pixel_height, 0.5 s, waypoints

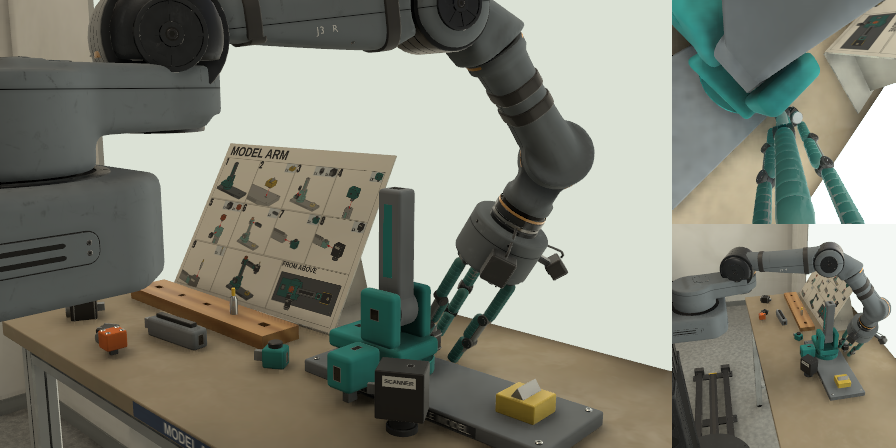R 141 339 944, -39 86 32, -67 -50 55, 43. Base. Camera 373, 0 19 98, 100 1 0

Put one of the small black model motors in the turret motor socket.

R439338033499499499483 B500501500
